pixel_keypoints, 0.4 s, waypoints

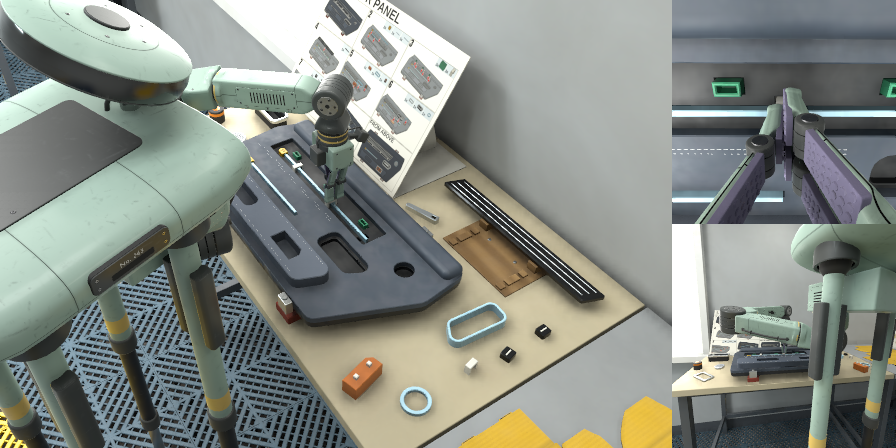R -7 -70 1534, 0 73 69, 54 58 -61, 0. Base. Camera 1903, 0 -72 -69

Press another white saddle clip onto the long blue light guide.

R496393505492452506499462504 B500500500
